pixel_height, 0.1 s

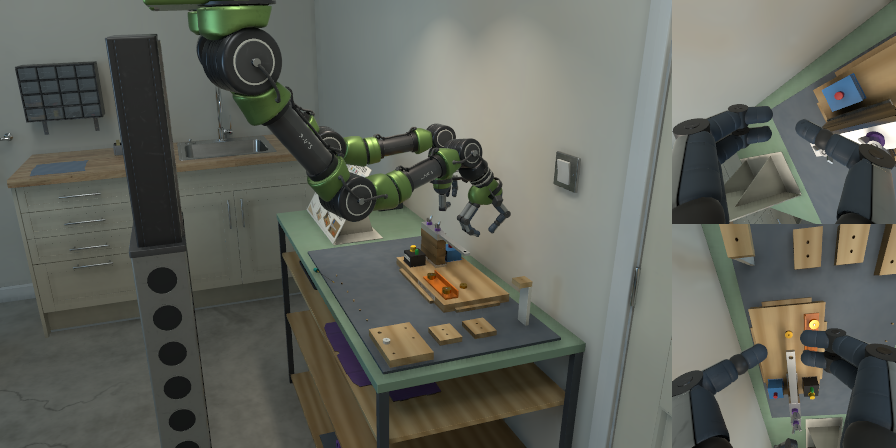R 370 553 1434, 0 100 0, -96 0 -27, 32, tips 0 -25 129, 12 24 130, -12 24 130. L 342 560 1752, 32 78 53, -32 62 -72, 23, tips 0 20 130, 12 -19 131, -12 -19 131. Base. Camera 778, -1 34 94, 100 3 0

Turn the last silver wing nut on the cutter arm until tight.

R482233225500500500501t500500500i500500500m500500500 L445201214491464494501t500500500i500500500m500499500 B500500500
